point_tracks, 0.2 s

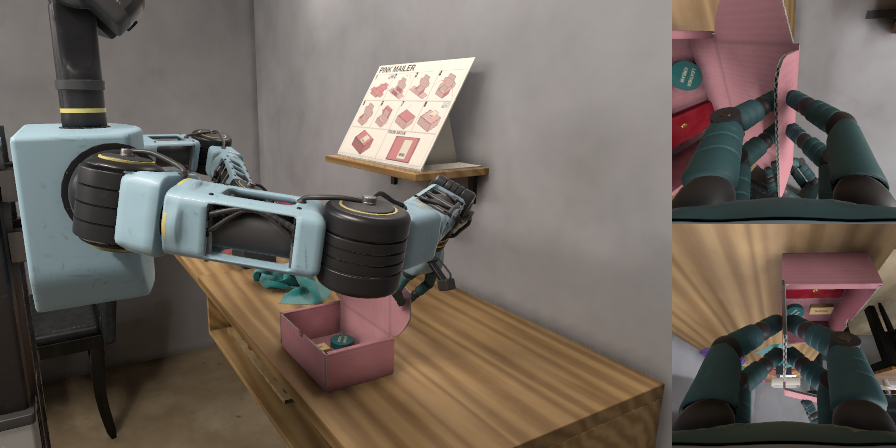R 119 123 973, -25 71 66, -88 12 -46, 0, tips 19 -7 131, 19 8 131, -19 7 131, -19 -7 131. L -7 47 1082, 77 39 51, 44 -90 2, 0, tips 19 8 132, 19 -7 132, -19 -7 131, -19 9 131. Base. Camera 528, 0 -97 -24
0: (423.1, 245.3, 0.894)
1: (404.4, 289.3, 0.977)
2: (395.4, 291.2, 0.968)
3: (0.019, -0.007, 0.131)
4: (0.019, 0.008, 0.131)
5: (-0.019, 0.007, 0.131)
6: (-0.019, -0.007, 0.131)
10: (283.7, 223.0, 1.020)
11: (333.9, 241.5, 1.082)
12: (329.6, 250.4, 1.082)
13: (0.019, 0.008, 0.132)
14: (0.019, -0.007, 0.132)
15: (-0.019, -0.007, 0.131)
16: (-0.019, 0.009, 0.131)
base: (0.000, 0.000, 0.000)

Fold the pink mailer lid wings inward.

0: (423.6, 245.2, 0.893)
1: (404.9, 289.3, 0.977)
2: (395.9, 291.2, 0.968)
3: (0.019, 0.001, 0.127)
4: (0.019, -0.004, 0.125)
5: (-0.019, -0.007, 0.125)
6: (-0.019, 0.005, 0.125)
10: (292.5, 195.1, 1.026)
11: (335.7, 227.4, 1.087)
12: (327.8, 237.1, 1.083)
13: (0.019, 0.012, 0.132)
14: (0.019, -0.011, 0.132)
15: (-0.019, -0.011, 0.131)
16: (-0.019, 0.013, 0.131)
